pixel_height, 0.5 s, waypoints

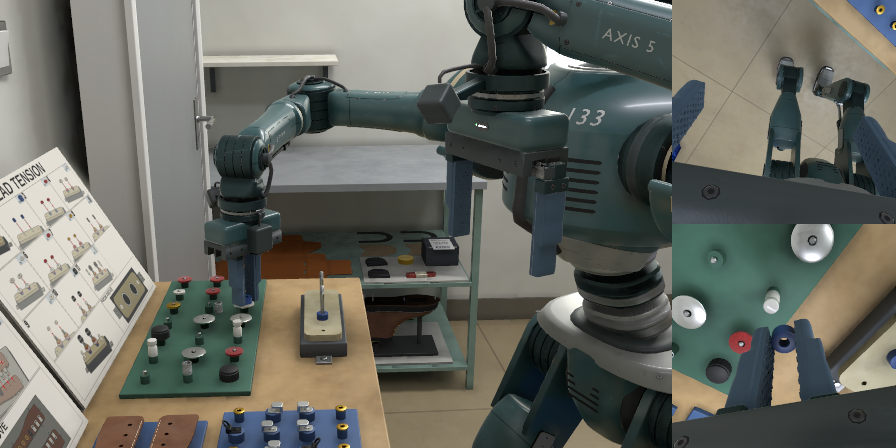R -138 431 1040, -1 100 -1, 65 1 76, 17. L 144 217 646, 0 100 0, -44 0 90, 110. Base. Camera 518, 0 30 96, 100 1 0

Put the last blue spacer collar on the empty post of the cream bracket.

R313259111501427500494 L497240300500500500500 B500500500
